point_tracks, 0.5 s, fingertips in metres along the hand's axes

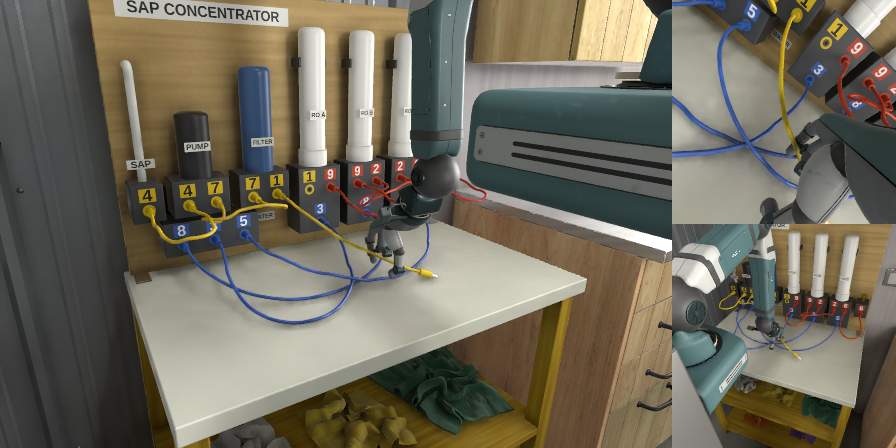R 91 87 872, -5 95 30, -40 -29 87, 38, tips 14 11 114, 15 85 116, 6 43 74. Camera 404, 1 -95 -32
0: (386.6, 208.2, 0.836)
1: (388.7, 273.0, 0.847)
2: (374.2, 261.7, 0.897)
3 thumb: (0.014, 0.011, 0.114)
4 index: (0.015, 0.085, 0.116)
5 middle: (0.006, 0.043, 0.074)

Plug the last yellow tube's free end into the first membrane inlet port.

0: (390.2, 204.6, 0.848)
1: (391.9, 268.6, 0.858)
2: (378.0, 257.6, 0.909)
3 thumb: (0.015, 0.010, 0.114)
4 index: (0.015, 0.084, 0.116)
